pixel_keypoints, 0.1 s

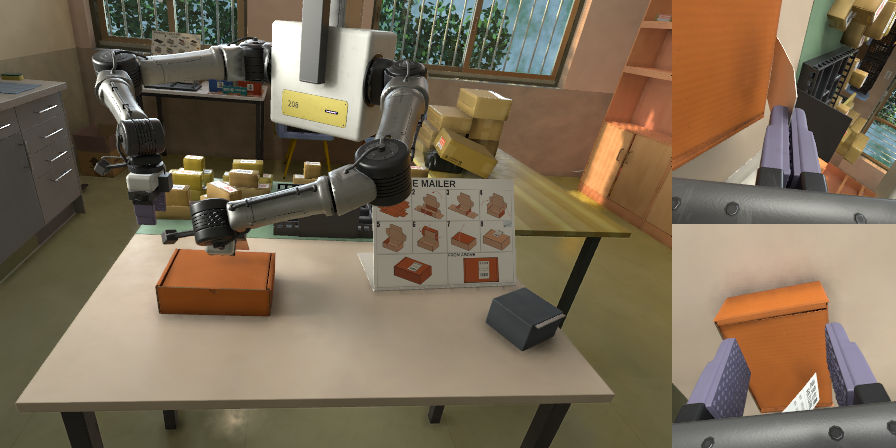R -416 -26 922, -9 89 45, -7 -46 89, 60. L -241 29 908, -11 18 98, 2 -98 19, 0. Base. Camera 1436, 9 -89 -45

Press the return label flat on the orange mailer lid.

R310406500 L375505507386514506385524507
